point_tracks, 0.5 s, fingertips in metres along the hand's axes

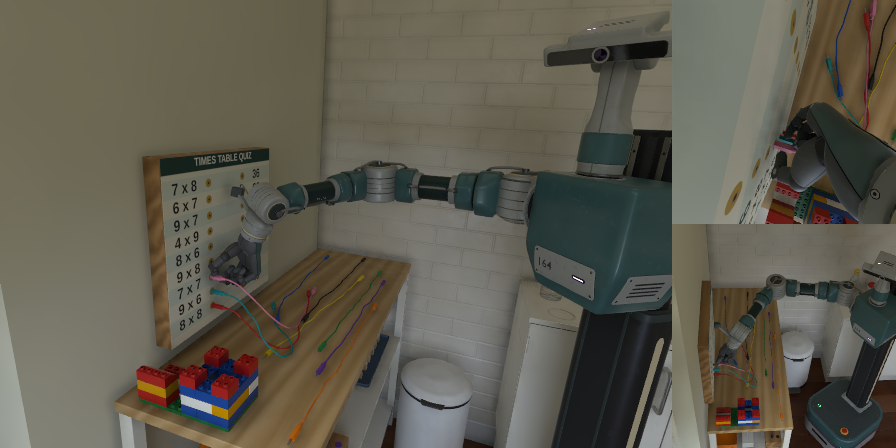R -275 128 879, -73 65 -23, 20 52 83, 11, tips 17 29 107, 18 65 108, 7 43 73, -10 40 62, -22 40 57. Base. Camera 511, 5 -96 -26
0: (254.9, 244.2, 0.907)
1: (210.9, 276.3, 0.867)
2: (217.2, 281.8, 0.892)
3 thumb: (0.017, 0.029, 0.107)
4 index: (0.018, 0.065, 0.108)
5 middle: (0.007, 0.043, 0.073)
6 ring: (-0.010, 0.040, 0.062)
7 little: (-0.022, 0.040, 0.057)
base: (0.000, 0.000, 0.000)

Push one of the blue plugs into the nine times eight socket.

0: (258.8, 240.3, 0.910)
1: (215.4, 272.4, 0.870)
2: (221.5, 277.8, 0.895)
3 thumb: (0.017, 0.029, 0.106)
5 middle: (0.007, 0.044, 0.073)
6 ring: (-0.010, 0.040, 0.065)
7 little: (-0.021, 0.040, 0.059)
